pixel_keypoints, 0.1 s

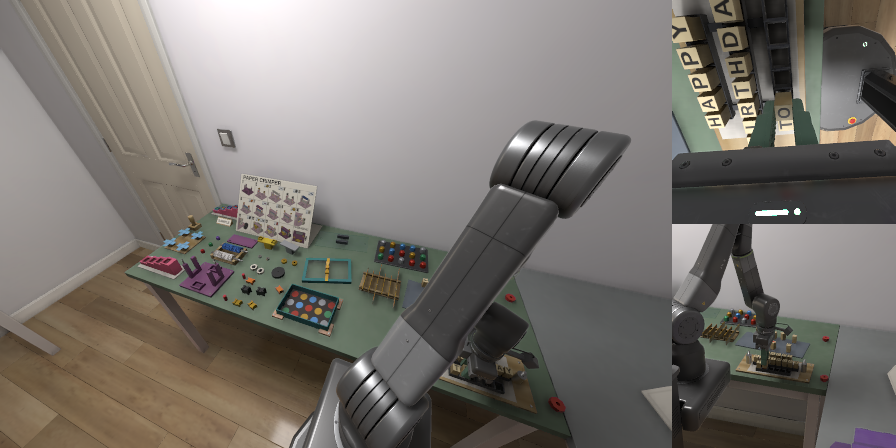R 361 403 622, 0 80 60, -33 56 -76, 17. Base. Camera 751, 0 -80 -60

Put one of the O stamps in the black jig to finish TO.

R643687514625703521628732503 B500500500
